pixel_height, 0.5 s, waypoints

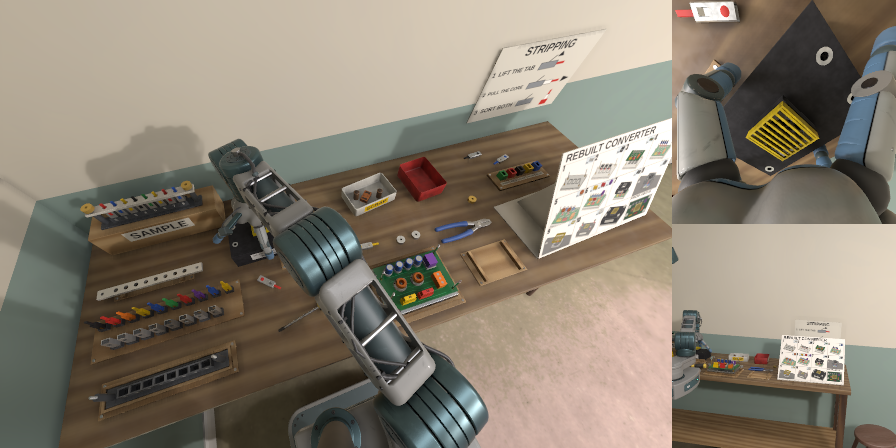R -203 648 387, 0 100 0, -33 0 94, 142, tips 0 -81 158, 123 0 139, 0 79 159, -123 0 139. Base. Head 70 58. Camera 696, 0 85 53, 100 0 0

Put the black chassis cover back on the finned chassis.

R263229048500500500499t500502499i501500499m500502499r499500499 B500500500 E500500
